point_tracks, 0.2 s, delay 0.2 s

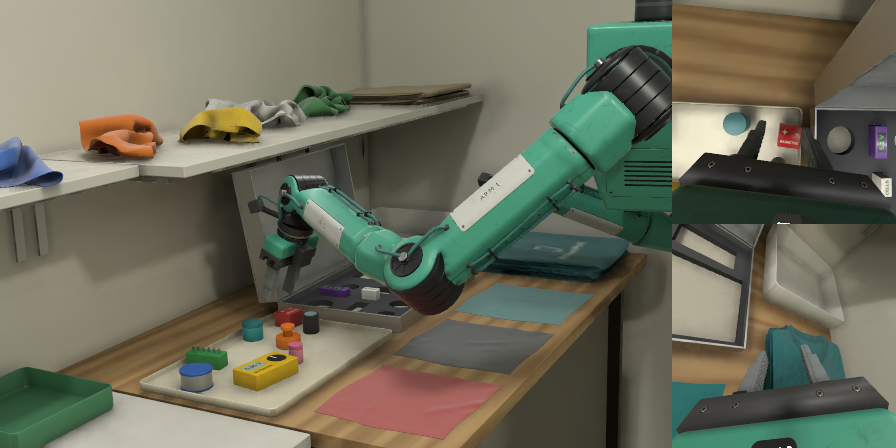R 343 15 2104, -32 43 84, 23 -83 52, 49. L -111 127 1816, -26 87 42, 60 -19 77, 52. Base. Camera 585, -4 -98 -21
0: (515.3, 205.4, 2.004)
1: (487.0, 242.7, 2.087)
2: (491.5, 217.0, 2.122)
10: (292.1, 234.9, 1.765)
11: (289.2, 284.3, 1.844)
12: (264.7, 293.6, 1.788)
base: (0.000, 0.000, 0.000)

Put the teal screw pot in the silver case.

0: (515.3, 205.4, 2.003)
1: (487.0, 242.6, 2.086)
2: (491.5, 217.0, 2.122)
10: (267.7, 249.9, 1.710)
11: (267.3, 300.0, 1.789)
12: (240.0, 309.9, 1.735)
